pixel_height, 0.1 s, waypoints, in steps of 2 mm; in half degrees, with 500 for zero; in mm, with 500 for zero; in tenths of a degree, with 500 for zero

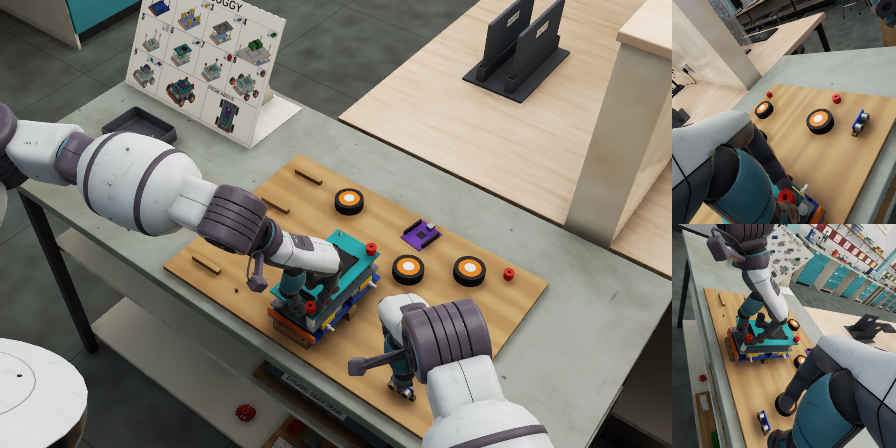R 84 914 594, 0 100 0, -11 0 99, 13, tips 21 34 153, 23 81 155, 8 54 93. L -45 1015 784, -3 100 -2, -92 -3 -40, 6, tips 21 -37 154, 25 -71 155, 9 -56 87. Base. Camera 1905, 0 72 69, 100 0 0

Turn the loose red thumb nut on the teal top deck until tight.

R397365495500500500499t500500500i500500500m500500500 L311302445500500498494t496486497i504513496m500500499 B500500500
